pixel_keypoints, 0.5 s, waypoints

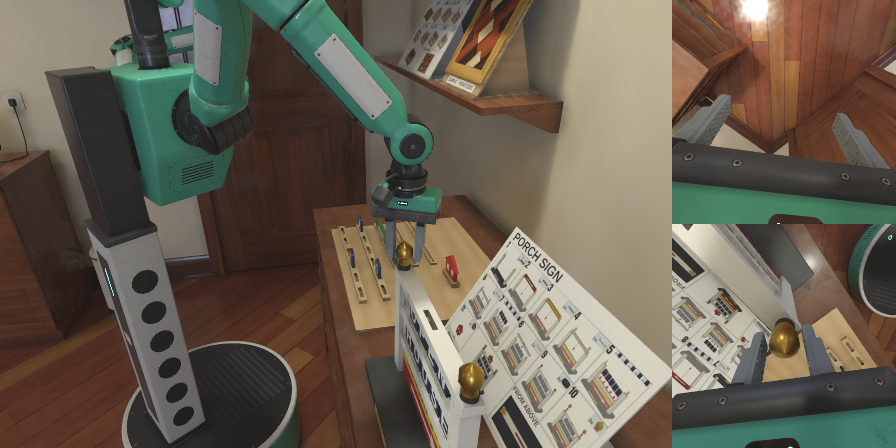R 125 50 803, 5 89 45, -92 -13 36, 38. L -363 -488 1638, 5 90 44, -67 -30 68, 110. Base. Camera 705, -5 -89 -44

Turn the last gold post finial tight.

R569448502579532532555547470 L397251500
